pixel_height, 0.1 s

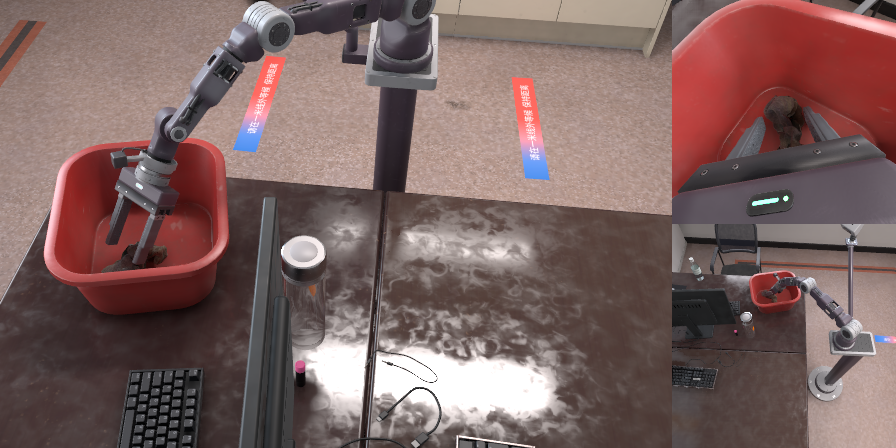R -381 1029 897, -38 79 -49, -79 0 62, 66. Camera 1096, 1 73 68, 100 -2 0

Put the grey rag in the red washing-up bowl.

R125241082500500500503
